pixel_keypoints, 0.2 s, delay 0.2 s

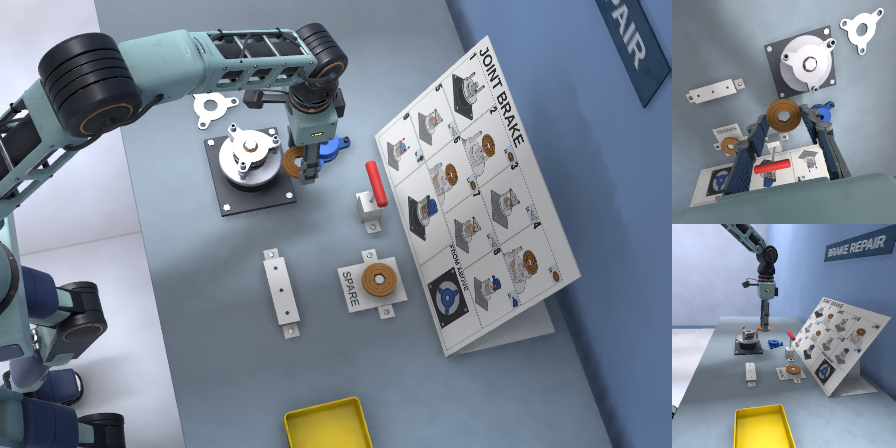R -54 -107 1628, -10 42 90, -26 -89 39, 56. Base. Camera 2384, 9 -43 -90

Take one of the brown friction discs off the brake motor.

R495399538493477537483426534
